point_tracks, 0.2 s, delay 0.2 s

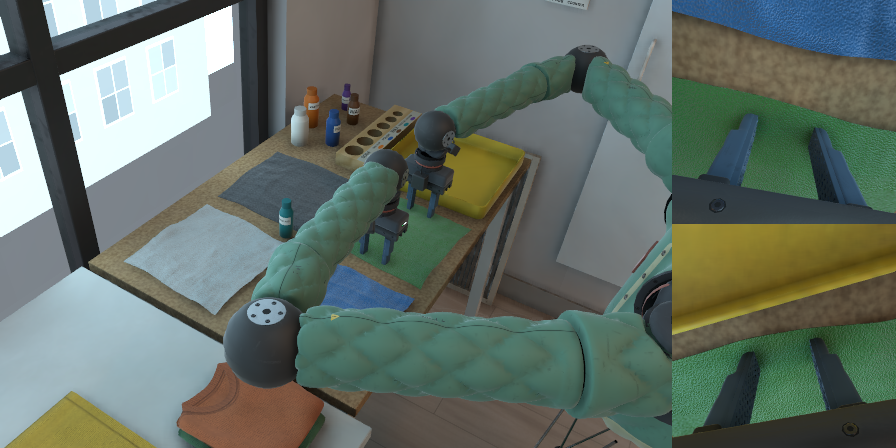R 201 -38 1475, -6 78 62, 82 39 -41, 44. L 84 62 1335, -6 79 61, -83 -39 41, 44. Base. Camera 1661, 6 -78 -62
0: (427.5, 164.2, 1.401)
1: (408.1, 201.8, 1.488)
2: (431.7, 211.9, 1.461)
10: (379.9, 207.1, 1.261)
11: (361.4, 245.9, 1.348)
12: (386.9, 258.0, 1.322)
base: (0.000, 0.000, 0.000)

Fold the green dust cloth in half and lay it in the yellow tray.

0: (427.5, 164.9, 1.403)
1: (409.6, 203.2, 1.488)
2: (430.2, 212.0, 1.465)
10: (379.9, 207.9, 1.263)
11: (363.0, 247.4, 1.348)
12: (385.2, 258.0, 1.325)
